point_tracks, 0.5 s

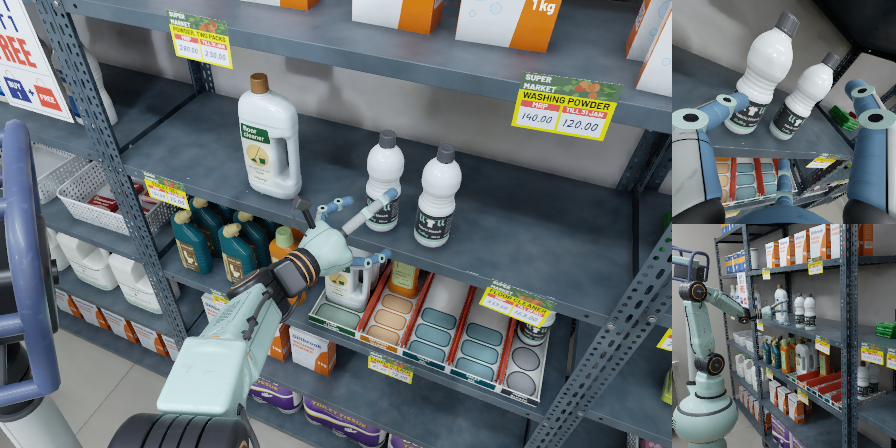R 59 -14 849, 69 -51 52, 72 47 -51, 126, tips 0 -52 146, 70 40 147, -70 40 147. Base. Camera 1071, 0 -72 -69
0: (320.1, 251.4, 0.787)
1: (338.3, 196.5, 0.886)
2: (401.4, 234.7, 0.812)
3: (0.000, -0.052, 0.146)
4: (0.070, 0.040, 0.147)
5: (-0.070, 0.040, 0.147)
base: (0.000, 0.000, 0.000)

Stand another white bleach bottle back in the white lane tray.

0: (305.2, 245.3, 0.796)
1: (325.5, 191.8, 0.895)
2: (386.3, 229.8, 0.821)
4: (0.069, 0.041, 0.147)
5: (-0.069, 0.040, 0.147)
